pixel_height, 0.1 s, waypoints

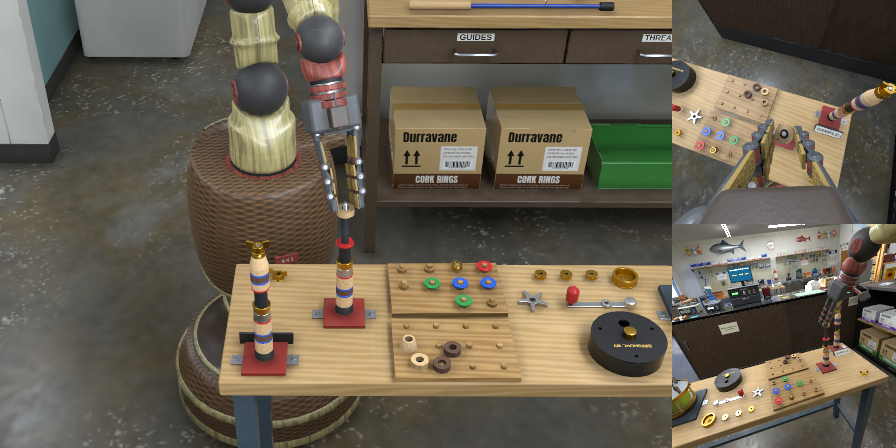R 17 881 1286, 16 90 -42, -94 0 -34, 30. Base. Camera 1153, 0 59 81, 100 0 0

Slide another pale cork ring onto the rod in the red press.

R343206252500500500492 B500501500
